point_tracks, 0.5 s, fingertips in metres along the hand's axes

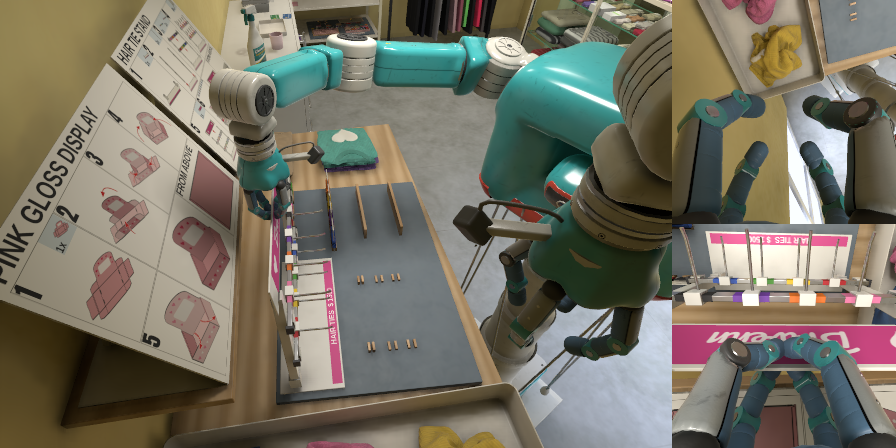R -110 -23 672, 7 70 71, -62 59 -52, 2, tips 0 -7 122, 7 0 123, 0 8 122, -8 0 123. L 188 84 341, 3 69 72, -57 -59 58, 42, tips 0 28 123, 28 0 123, 0 -28 123, -28 0 123. Base. Camera 861, -3 -69 -72
0: (257.5, 153.1, 0.587)
1: (276.7, 206.4, 0.678)
2: (267.9, 213.4, 0.667)
3 thumb: (0.000, -0.007, 0.122)
4 index: (0.007, 0.000, 0.123)
5 middle: (0.000, 0.008, 0.122)
6 ring: (-0.008, 0.000, 0.123)
10: (612.0, 224.2, 0.254)
11: (516.2, 292.7, 0.359)
12: (578.0, 343.5, 0.323)
13 thumb: (0.000, 0.028, 0.123)
14 index: (0.028, 0.000, 0.123)
15 middle: (0.000, -0.028, 0.123)
16 ring: (-0.028, 0.000, 0.123)
base: (0.000, 0.000, 0.000)

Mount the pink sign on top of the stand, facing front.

0: (257.5, 154.0, 0.588)
1: (280.4, 204.0, 0.684)
2: (264.1, 217.2, 0.663)
3 thumb: (0.000, -0.017, 0.122)
4 index: (0.018, 0.000, 0.123)
5 middle: (0.000, 0.018, 0.123)
6 ring: (-0.017, 0.000, 0.123)
10: (611.5, 224.2, 0.254)
11: (515.9, 292.7, 0.359)
12: (577.5, 343.4, 0.323)
14 index: (0.029, 0.000, 0.123)
15 middle: (0.000, -0.029, 0.123)
16 ring: (-0.029, 0.000, 0.123)
